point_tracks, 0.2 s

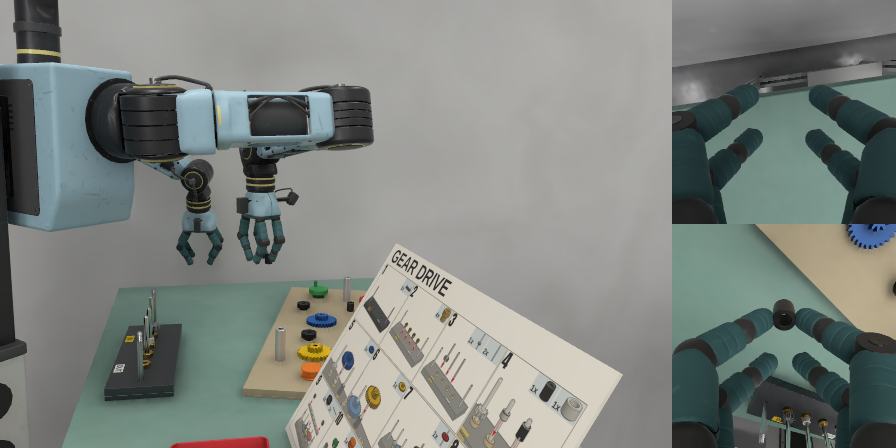R -157 63 1181, -2 98 18, 64 16 -75, 13, tips 19 -14 131, 19 15 131, -19 14 131, -19 -13 131. L -347 83 1454, -6 90 42, 99 1 11, 33, tips 19 24 131, 19 -25 131, -19 -24 131, -19 25 131. Base. Camera 424, 3 -98 -17
0: (259.6, 196.4, 1.159)
1: (255.5, 251.9, 1.193)
2: (264.0, 255.0, 1.169)
3: (0.019, -0.014, 0.131)
4: (0.019, 0.015, 0.131)
5: (-0.019, 0.014, 0.131)
6: (-0.019, -0.013, 0.131)
10: (198.1, 212.8, 1.403)
11: (210.4, 255.5, 1.457)
12: (189.4, 255.4, 1.451)
13: (0.019, 0.024, 0.131)
14: (0.019, -0.025, 0.131)
15: (-0.019, -0.024, 0.131)
16: (-0.019, 0.025, 0.131)
base: (0.000, 0.000, 0.000)

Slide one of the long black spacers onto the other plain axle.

0: (221.0, 194.6, 1.124)
1: (217.5, 252.0, 1.157)
2: (224.1, 255.1, 1.133)
3: (0.019, -0.013, 0.131)
4: (0.019, 0.013, 0.131)
5: (-0.019, 0.015, 0.131)
6: (-0.019, -0.012, 0.130)
10: (198.0, 212.8, 1.403)
11: (210.3, 255.5, 1.457)
12: (189.4, 255.3, 1.451)
